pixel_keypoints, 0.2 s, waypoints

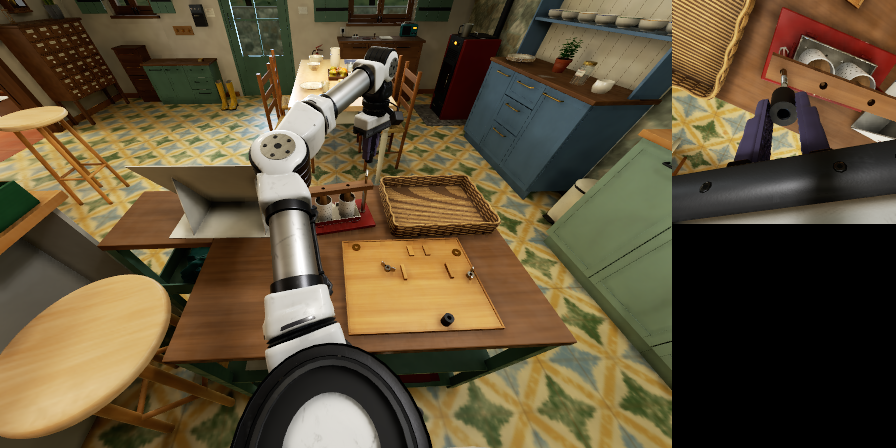R 101 -213 680, 0 69 73, -71 51 -49, 22. Base. Camera 609, 0 -68 -73

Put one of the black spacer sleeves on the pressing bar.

R537335506535394497530398513 B500500500
